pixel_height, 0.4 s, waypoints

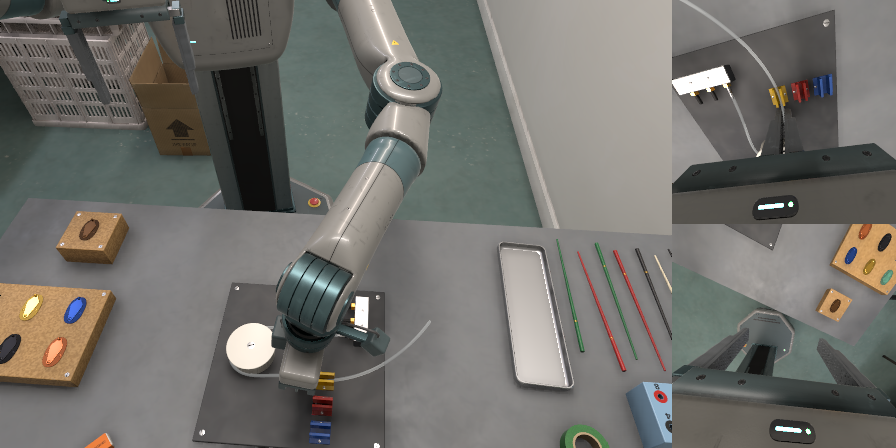R -299 425 630, 0 100 0, -98 0 -22, 128. L -47 687 259, -11 99 2, -16 0 -99, 4. Camera 709, 1 77 63, 100 -1 0

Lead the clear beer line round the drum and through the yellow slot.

R149088284500500500500 L300375022500500500528
